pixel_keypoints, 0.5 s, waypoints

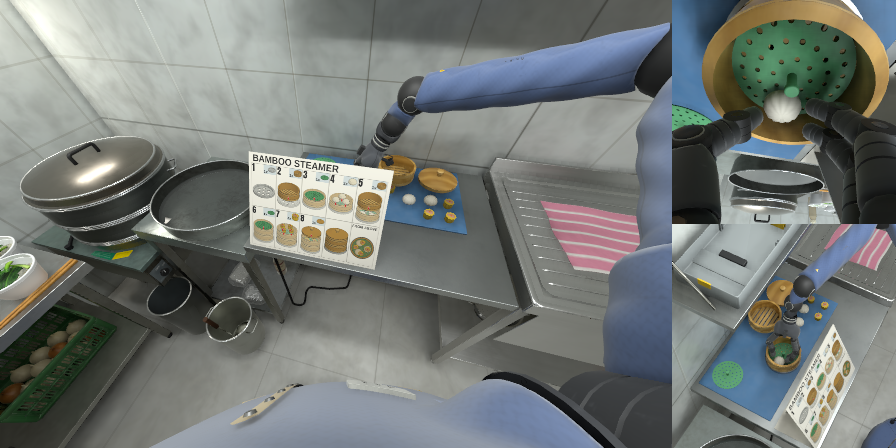R 60 -158 857, -44 55 70, -5 77 -63, 45, tips 0 -35 177, 15 33 178, -15 33 178. Base. Camera 618, 0 -66 -75

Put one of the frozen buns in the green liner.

R525391473513427473518441484t500500500i500500500m500500500 B500500500
